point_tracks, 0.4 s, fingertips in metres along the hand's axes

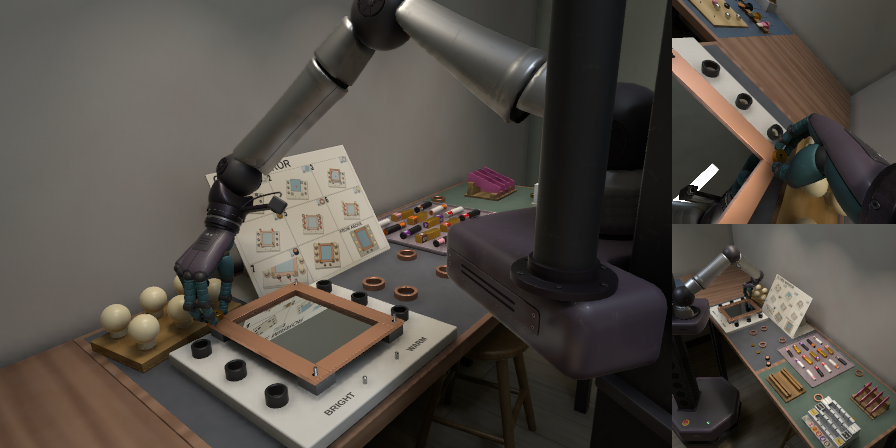R -200 146 792, 6 95 31, -51 29 -81, 15, tips 15 31 124, 24 61 126, 6 60 125, -10 43 56, -22 42 51. Base. Camera 436, -6 -95 -31
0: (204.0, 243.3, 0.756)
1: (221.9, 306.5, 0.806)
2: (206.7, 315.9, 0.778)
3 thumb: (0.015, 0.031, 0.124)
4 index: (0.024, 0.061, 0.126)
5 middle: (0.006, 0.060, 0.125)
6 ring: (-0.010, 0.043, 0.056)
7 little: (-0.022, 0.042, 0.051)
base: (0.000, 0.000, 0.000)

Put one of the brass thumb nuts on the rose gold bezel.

0: (203.7, 242.9, 0.756)
1: (224.7, 303.4, 0.816)
2: (203.1, 318.4, 0.770)
3 thumb: (0.015, 0.019, 0.124)
4 index: (0.024, 0.074, 0.125)
5 middle: (0.006, 0.073, 0.125)
6 ring: (-0.010, 0.042, 0.058)
7 little: (-0.022, 0.041, 0.052)
